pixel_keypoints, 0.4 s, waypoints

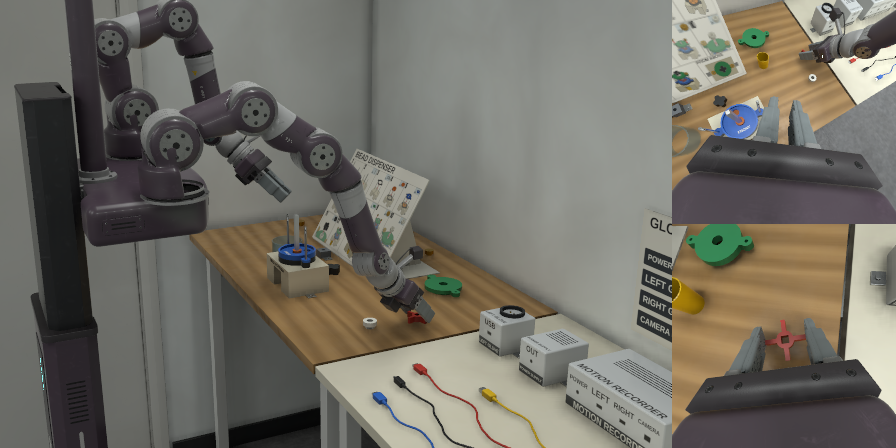R 189 200 1912, 52 55 66, 67 22 -71, 55. L -127 -72 1993, 73 68 5, -21 30 -93, 18. Base. Camera 803, 0 -95 -30

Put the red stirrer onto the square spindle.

R555539479574576476593589476 L410402500 B500500500
